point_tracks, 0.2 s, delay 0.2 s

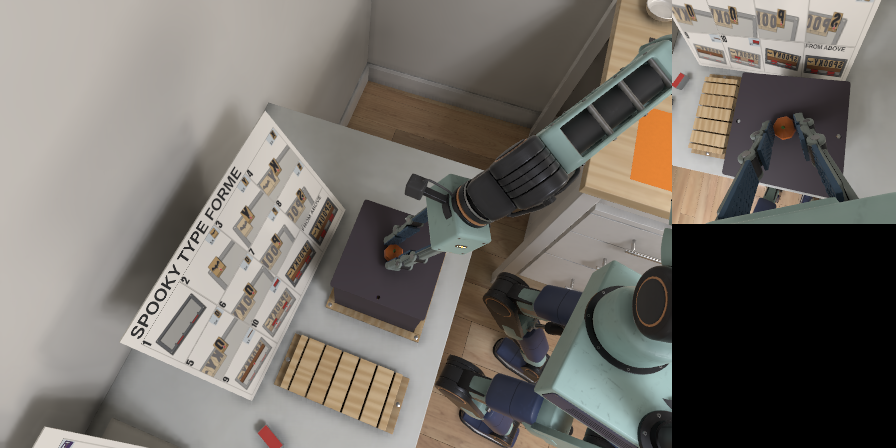R 103 45 771, -44 38 81, -1 -91 41, 32. Base. Camera 892, -1 -40 -91
0: (441.5, 222.7, 0.674)
1: (397.5, 264.2, 0.761)
2: (395.3, 235.3, 0.782)
base: (0.000, 0.000, 0.000)

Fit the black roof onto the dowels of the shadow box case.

0: (440.5, 225.4, 0.683)
1: (396.4, 257.6, 0.776)
2: (395.6, 246.5, 0.785)
